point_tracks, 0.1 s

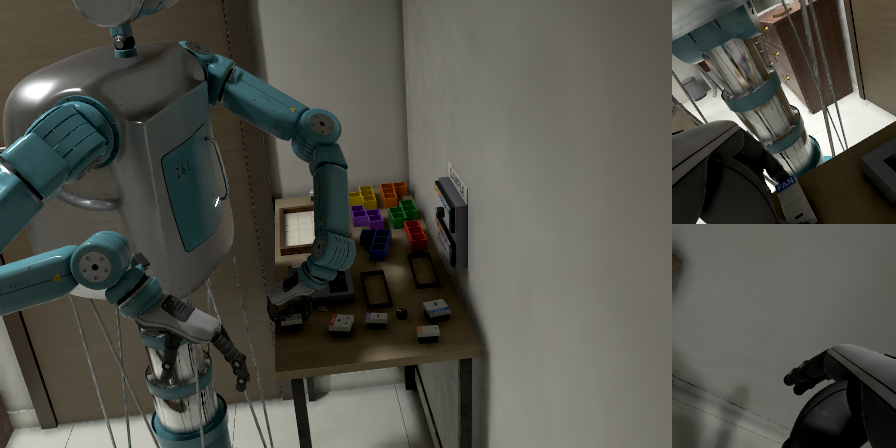R -190 218 987, 8 90 43, 97 2 -23, 96, tips 15 -12 123, 21 106 124, 4 106 125. L -97 202 1480, 7 74 67, 99 -14 5, 26, tips 15 -18 124, 15 -75 126, 7 -43 74. Base. Camera 841, -8 -90 -43
0: (188.5, 303.6, 0.935)
1: (166.2, 371.6, 1.000)
2: (241.0, 377.1, 0.973)
3: (0.015, -0.012, 0.123)
4: (0.021, 0.106, 0.124)
5: (0.004, 0.106, 0.125)
10: (283.4, 278.5, 1.400)
11: (300.6, 315.1, 1.482)
12: (279.4, 318.2, 1.479)
13: (0.015, -0.018, 0.124)
14: (0.015, -0.075, 0.126)
15: (0.007, -0.043, 0.074)
base: (0.000, 0.000, 0.000)

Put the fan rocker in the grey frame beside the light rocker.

10: (283.5, 278.4, 1.400)
11: (296.9, 315.5, 1.481)
12: (283.3, 317.6, 1.480)
13: (0.016, -0.034, 0.121)
14: (0.017, -0.059, 0.122)
15: (0.007, -0.043, 0.071)
